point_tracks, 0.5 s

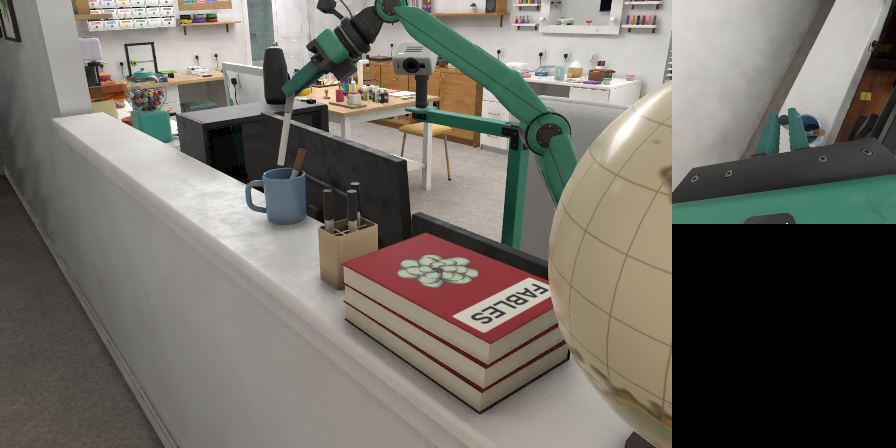R -78 -239 994, -77 56 30, 29 -12 95, 13. Camera 389, -4 -93 -37
0: (343.6, 43.8, 0.958)
1: (287.6, 87.2, 0.978)
2: (294.4, 89.2, 1.010)

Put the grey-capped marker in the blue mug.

0: (339.8, 45.1, 0.982)
1: (286.0, 86.1, 1.013)
2: (290.8, 87.8, 1.032)
